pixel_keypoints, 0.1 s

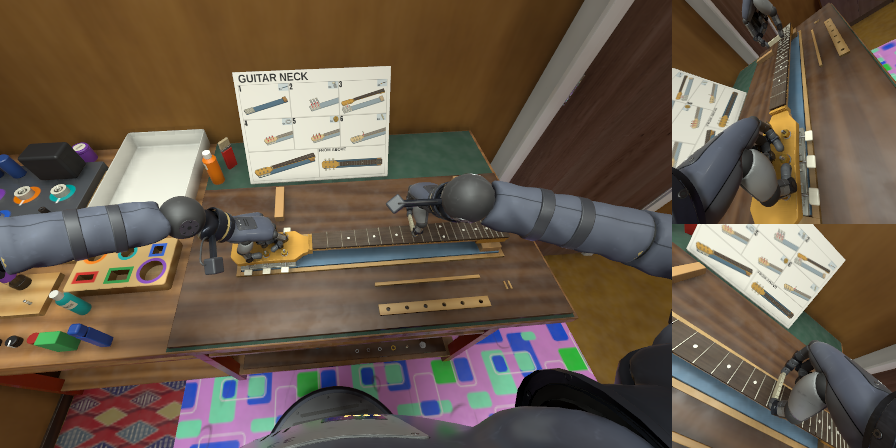R 173 -7 650, -1 59 81, -8 -81 59, 25, tips 15 18 124, 15 71 125, 6 45 63, -10 43 56, -22 42 51. L -161 70 672, 2 57 82, -88 40 -26, 10, tips 17 -29 107, 17 -65 108, 6 -43 73, -10 -41 64, -22 -39 57. Base. Head -9 54. Camera 1492, 0 -59 -81

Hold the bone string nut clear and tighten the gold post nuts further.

R589439500576502507574487493t501516497i502485496m500500500r500500500l500500501 L417496488426544490435537489t501500499i500500500m500500501r500500502l500500502 B500500500
